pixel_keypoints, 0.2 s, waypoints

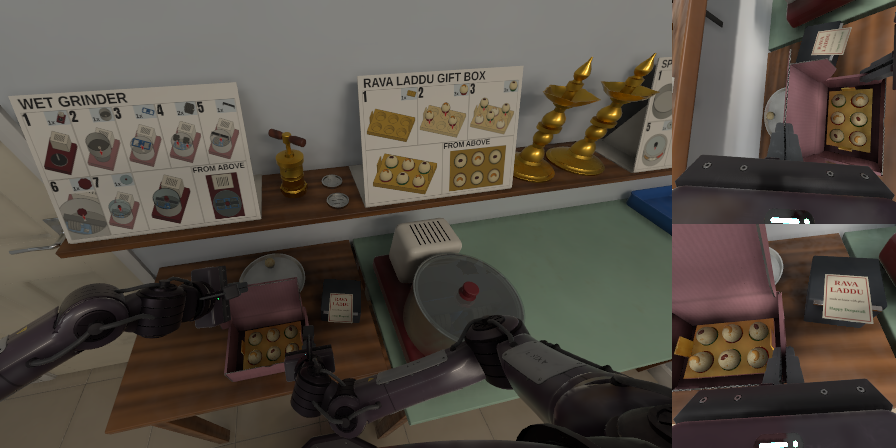R -73 327 700, -13 5 99, 98 -13 13, 6. L -222 150 609, 27 7 96, 15 98 -11, 1. Base. Head -9 46. Camera 1602, 0 -70 -72

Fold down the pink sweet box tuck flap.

R475712502469680502476678501 L369625516407600517406592512 B500500500 E502501
